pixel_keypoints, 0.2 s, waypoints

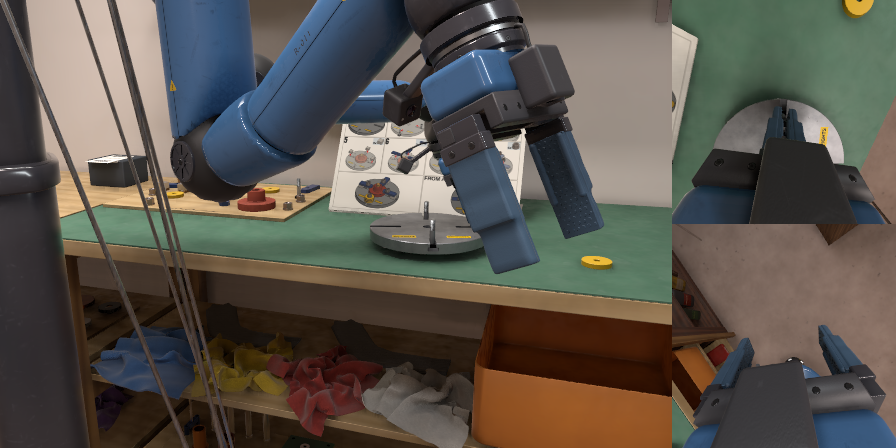R 142 6 409, 34 94 -7, -68 20 -70, 94. L 256 -19 1132, 38 91 17, -19 25 -95, 8. Base. Camera 337, -1 -97 -26

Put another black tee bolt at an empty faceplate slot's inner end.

R644266500741487501667540500 L599393501622485505622481498 B500500500
